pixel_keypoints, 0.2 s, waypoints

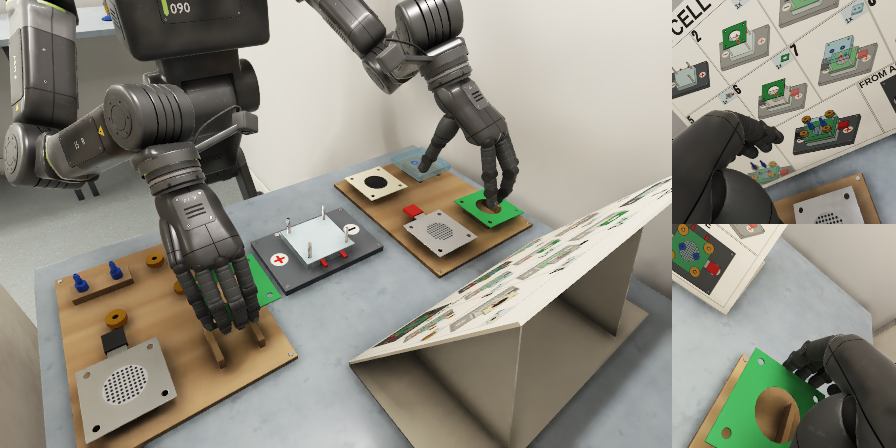R -132 81 476, 2 78 62, 55 51 -66, 87, tips 15 -4 124, 21 98 125, 4 98 125, -13 99 121, -28 94 108. L 180 -64 556, -3 77 64, -71 -46 53, 96, tips 15 12 123, 21 -106 124, 4 -106 125, -13 -107 122, -28 -104 102. Base. Camera 446, 3 -77 -64

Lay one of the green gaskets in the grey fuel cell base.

R405438564407525542435583570t500515502i500492501m500496500r500498500l500500500 L642316501587412501656459501t500500500 B500500500
